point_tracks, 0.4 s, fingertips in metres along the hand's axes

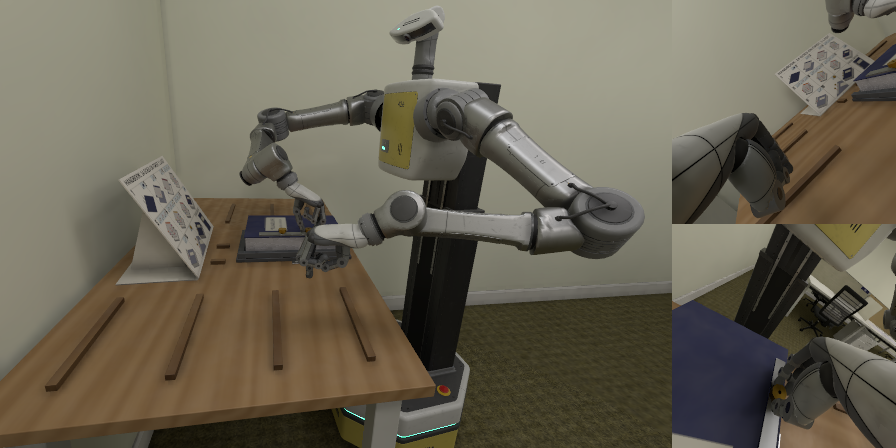R -84 13 1022, -6 95 32, 100 7 -1, 14, tips 16 34 133, 26 66 135, 7 62 133, -11 47 60. L -52 103 695, -43 85 30, 90 42 8, 0, tips 22 -47 87, 19 -52 134, 6 -47 80, -11 -43 72. Base. Camera 1180, 6 -95 -31
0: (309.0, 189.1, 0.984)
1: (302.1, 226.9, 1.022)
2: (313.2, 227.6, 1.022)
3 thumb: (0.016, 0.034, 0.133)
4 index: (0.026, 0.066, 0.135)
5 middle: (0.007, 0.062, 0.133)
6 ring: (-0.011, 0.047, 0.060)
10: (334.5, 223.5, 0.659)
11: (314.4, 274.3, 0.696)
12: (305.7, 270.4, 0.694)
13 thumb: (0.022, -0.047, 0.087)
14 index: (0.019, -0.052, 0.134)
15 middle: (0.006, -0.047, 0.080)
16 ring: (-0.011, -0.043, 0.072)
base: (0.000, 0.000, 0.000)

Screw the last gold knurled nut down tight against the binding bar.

0: (309.0, 188.8, 0.986)
1: (304.7, 226.5, 1.026)
2: (310.9, 227.5, 1.021)
3 thumb: (0.016, 0.062, 0.122)
4 index: (0.023, 0.051, 0.129)
5 middle: (0.007, 0.056, 0.131)
10: (334.5, 223.4, 0.659)
11: (314.5, 274.3, 0.696)
12: (305.8, 270.4, 0.694)
13 thumb: (0.022, -0.048, 0.086)
15 middle: (0.006, -0.046, 0.081)
16 ring: (-0.011, -0.043, 0.071)
